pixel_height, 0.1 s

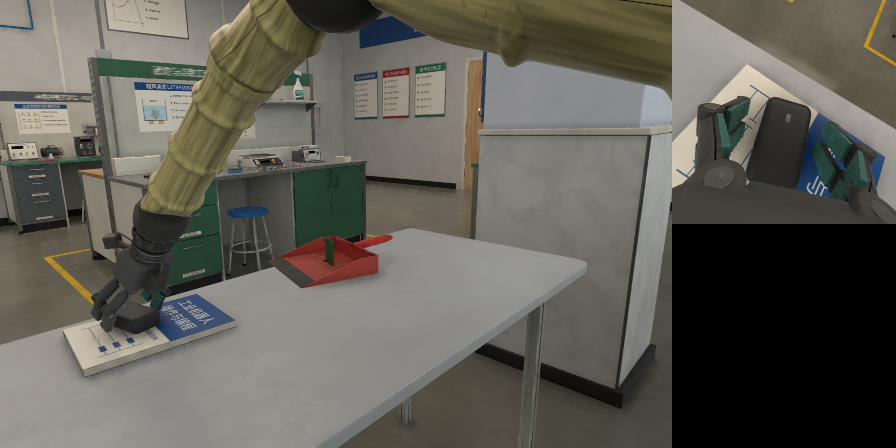R -403 331 773, -49 82 30, 52 0 85, 90. Camera 375, -1 22 98, 100 3 0

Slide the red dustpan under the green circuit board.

R127308045500500500501
